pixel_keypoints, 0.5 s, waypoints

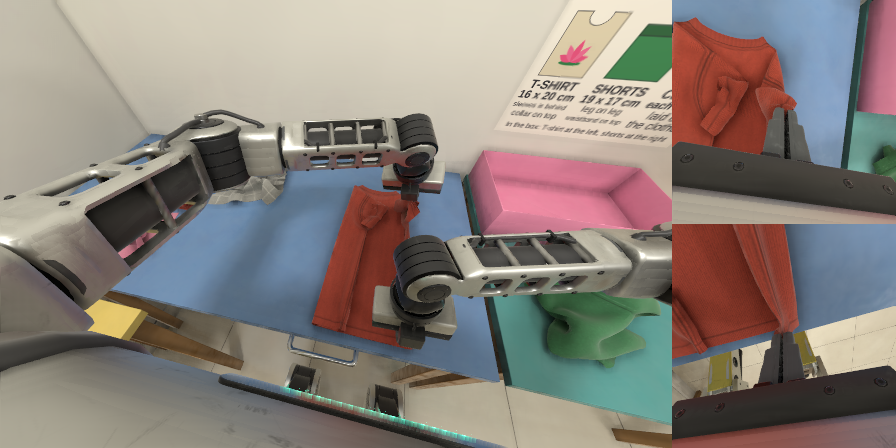R 121 201 402, 9 72 69, 97 9 -22, 2. L 180 -68 531, 30 28 91, 93 14 -35, 3. Base. Head 12 52. Camera 1276, 0 -62 -79

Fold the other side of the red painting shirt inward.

R549612547546662525555664525 L535428575550461553543462549 B500500500
